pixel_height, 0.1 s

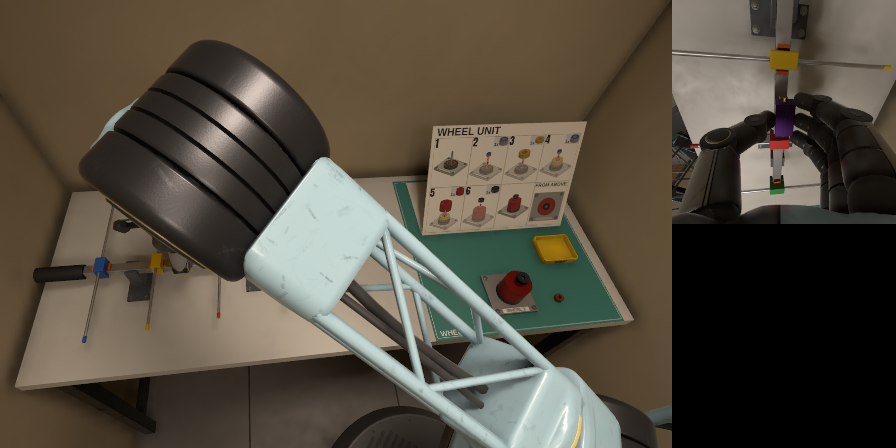R -268 800 477, -2 99 12, -14 -12 98, 22, tips 0 -23 176, 30 21 178, 0 22 178, -30 21 178. Base. Camera 929, 6 81 58, 100 -8 0

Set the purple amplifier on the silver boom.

R185253116501500500485t500508497i500496499m500496498r500497499 B500500500
